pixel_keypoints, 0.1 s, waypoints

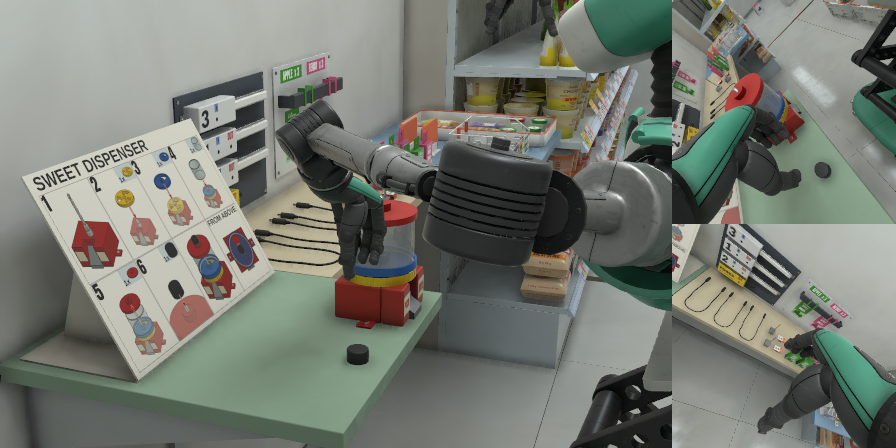R 342 -360 1597, 1 95 30, -89 -13 43, 96, tips 15 -12 123, 21 106 124, 4 106 125, -13 107 122, -28 104 102. L 33 50 1153, 1 95 31, -46 28 -84, 46, tips 15 -16 124, 21 -77 126, 4 -77 125, -12 -78 122, -27 -79 110. Base. Camera 539, -1 -95 -30

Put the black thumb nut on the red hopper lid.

R687123500 L522460502510601502535574504t500500500i500500500m500500500r500500500l500500500 B500500500
